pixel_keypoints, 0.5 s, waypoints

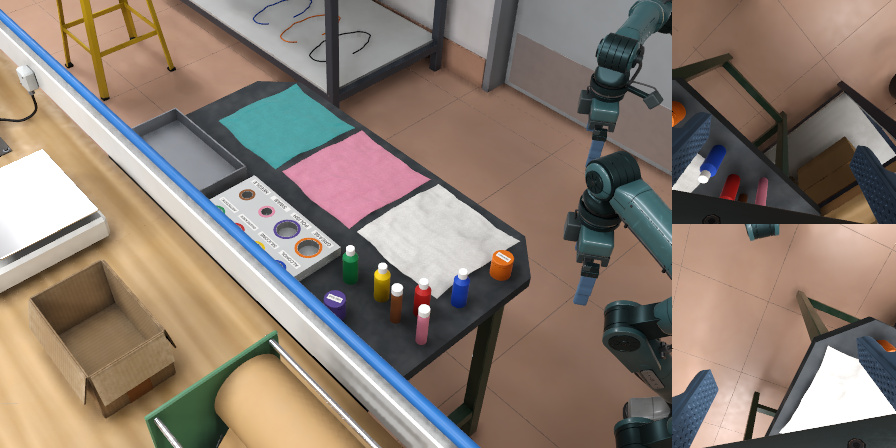R 511 -161 1525, 1 71 71, -24 69 -69, 110. L 406 77 1264, 1 71 71, -24 69 -69, 110. Base. Camera 1212, -1 -71 -71

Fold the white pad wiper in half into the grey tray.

R767304500 L760491500 B527413567
